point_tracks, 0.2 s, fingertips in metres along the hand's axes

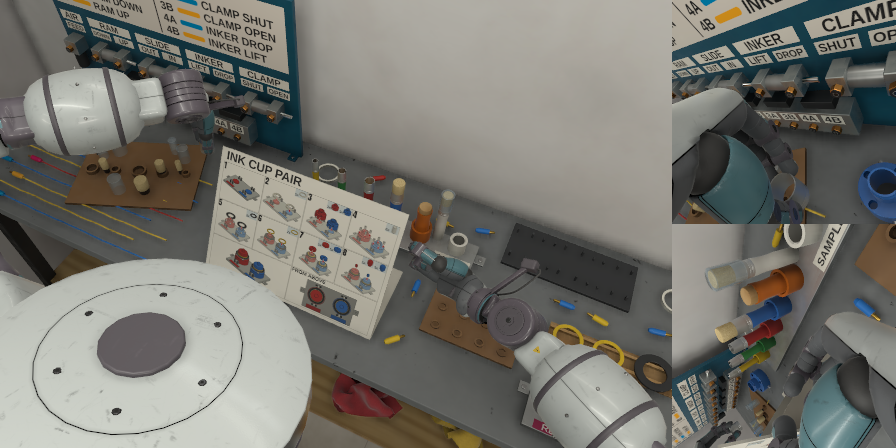R 141 42 1062, -82 -57 10, 4 12 99, 11, tips 24 36 133, 26 80 136, 9 55 93. L -297 -192 1253, -1 60 80, 32 76 -57, 24, tips 22 -34 153, 33 -79 155, 9 -78 154. Base. Camera 1059, 1 -61 -80
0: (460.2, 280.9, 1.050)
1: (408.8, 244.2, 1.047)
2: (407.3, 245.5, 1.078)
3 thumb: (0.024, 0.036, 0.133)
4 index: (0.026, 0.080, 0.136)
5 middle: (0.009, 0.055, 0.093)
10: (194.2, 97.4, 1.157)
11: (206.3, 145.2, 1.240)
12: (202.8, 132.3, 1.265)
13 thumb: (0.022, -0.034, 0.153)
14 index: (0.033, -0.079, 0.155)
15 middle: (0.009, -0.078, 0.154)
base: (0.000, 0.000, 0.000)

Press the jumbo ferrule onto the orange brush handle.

0: (460.3, 280.8, 1.050)
1: (408.8, 244.0, 1.047)
2: (407.3, 245.4, 1.078)
4 index: (0.026, 0.080, 0.135)
10: (219.3, 97.8, 1.147)
11: (229.2, 144.1, 1.233)
12: (227.2, 135.3, 1.251)
13 thumb: (0.023, -0.043, 0.151)
14 index: (0.033, -0.074, 0.153)
15 middle: (0.009, -0.074, 0.152)
